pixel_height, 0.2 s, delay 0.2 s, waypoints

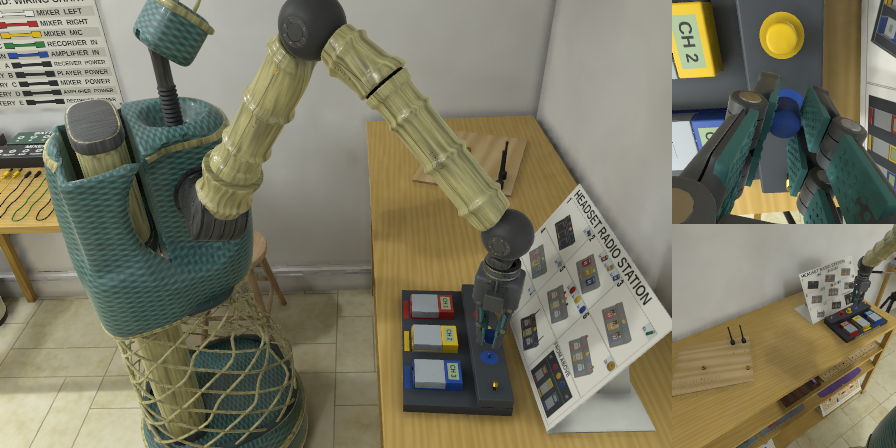R 260 797 765, -1 100 0, 91 1 -42, 18. Base. Camera 901, -3 57 82, 100 5 0

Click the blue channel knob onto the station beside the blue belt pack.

R491338094499500500491 B500500499
